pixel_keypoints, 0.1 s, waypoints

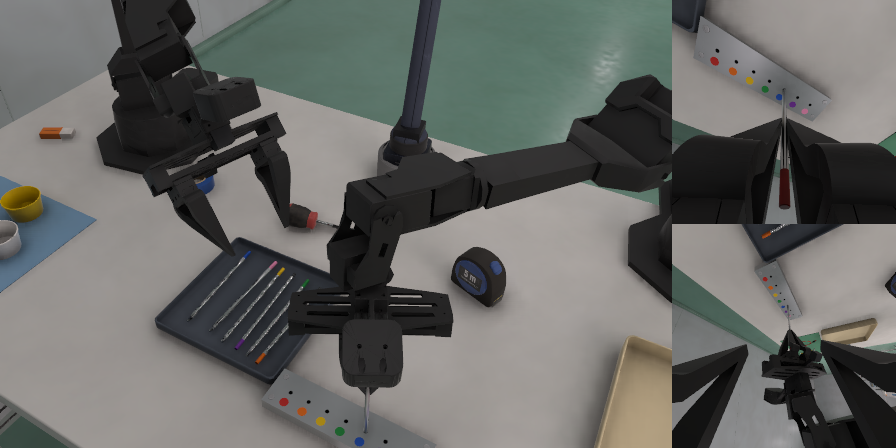R -83 7 633, 46 89 7, 77 -43 47, 66. L 33 163 612, 1 87 49, 100 1 -4, 4. Camera 637, 0 -75 -66

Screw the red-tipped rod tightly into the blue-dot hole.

R368355498387535503451484499 L548599494538745493522731507
